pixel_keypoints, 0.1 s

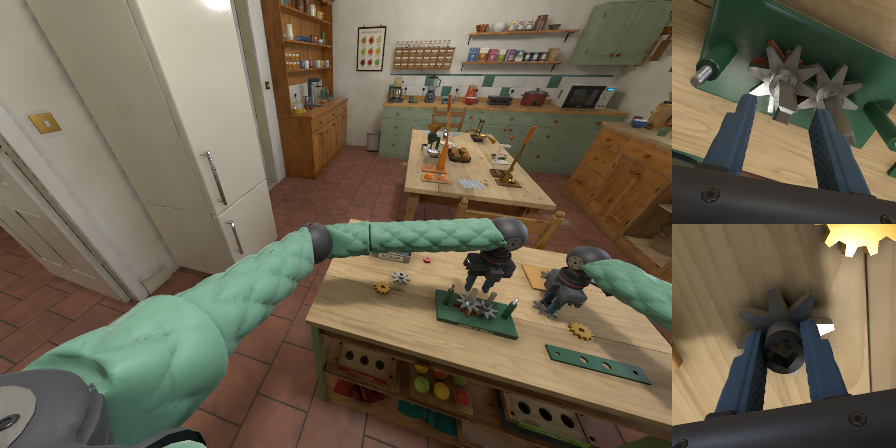R 713 274 766, 0 81 58, -29 56 -78, 25. L 431 194 699, 1 81 58, 99 6 -10, 40. Base. Camera 1499, -1 -81 -58

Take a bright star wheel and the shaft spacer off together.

R731585500708617488711624513 L649565533645605530624603530 B500500500
